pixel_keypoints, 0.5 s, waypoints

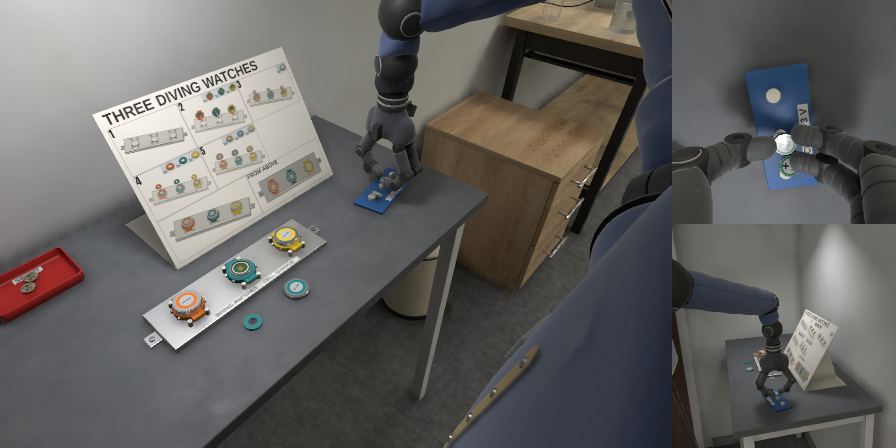R 108 -97 1037, -1 76 65, 73 45 -52, 13, tips 0 -19 159, 15 16 160, -15 17 161. Base. Camera 1511, 0 -76 -65

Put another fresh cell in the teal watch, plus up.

R543342454537416456542423459t500504498i500497499m500496499 B500500500
